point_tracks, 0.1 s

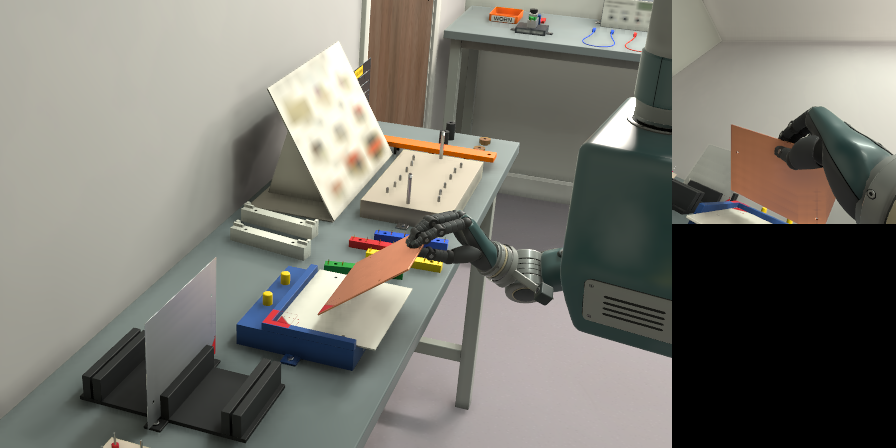R 129 38 1463, -93 21 -29, -9 -92 -39, 0, tips 17 44 124, 21 57 126, 5 51 126, -12 48 121, -27 48 109. Base. Camera 815, 4 -90 -43
0: (487.3, 230.7, 1.498)
1: (418.8, 253.1, 1.467)
2: (418.1, 241.3, 1.460)
3: (0.017, 0.044, 0.124)
4: (0.021, 0.057, 0.126)
5: (0.005, 0.051, 0.126)
6: (-0.012, 0.048, 0.121)
7: (-0.027, 0.048, 0.109)
base: (0.000, 0.000, 0.000)

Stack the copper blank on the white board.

0: (482.9, 245.0, 1.499)
1: (412.5, 265.6, 1.475)
2: (411.8, 253.8, 1.468)
3: (0.012, 0.074, 0.107)
4: (0.020, 0.033, 0.114)
5: (0.005, 0.041, 0.121)
6: (-0.012, 0.047, 0.121)
